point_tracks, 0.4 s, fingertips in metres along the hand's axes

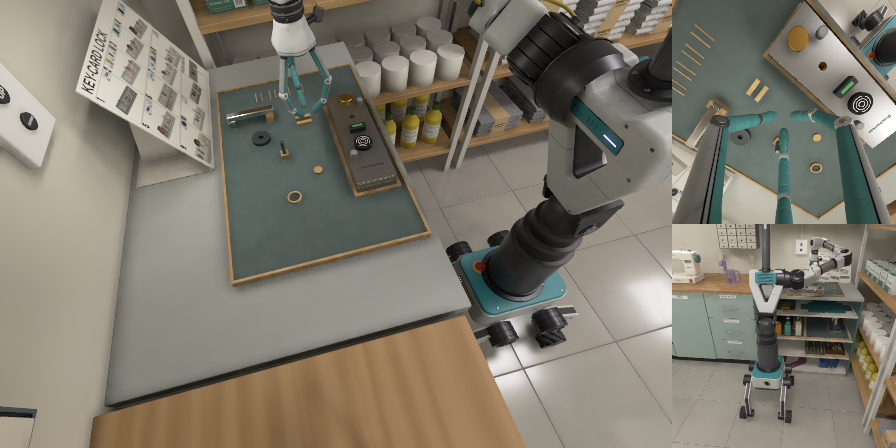R -69 -270 771, 8 53 84, 41 76 -51, 23, tips 0 -18 200, 16 9 200, -15 9 199. Base. Camera 1466, -7 -53 -84
0: (296.0, 57.8, 0.670)
1: (302.2, 101.5, 0.782)
2: (308.9, 112.3, 0.760)
3 thumb: (0.000, -0.018, 0.200)
4 index: (0.016, 0.009, 0.200)
5 middle: (-0.015, 0.009, 0.199)
base: (0.000, 0.000, 0.000)

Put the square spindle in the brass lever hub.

0: (266.8, 83.9, 0.657)
1: (278.9, 124.0, 0.770)
2: (280.7, 136.9, 0.747)
3 thumb: (0.000, -0.019, 0.200)
5 middle: (-0.015, 0.009, 0.200)
